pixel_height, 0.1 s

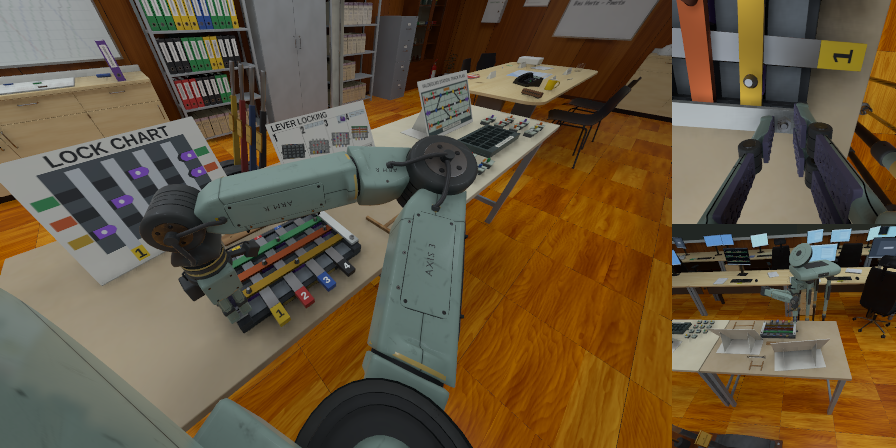R -209 444 222, 0 100 0, 70 0 -72, 19. Base. Camera 514, 0 68 73, 100 0 0

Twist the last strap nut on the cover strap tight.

R234305070500475500500 B500500500
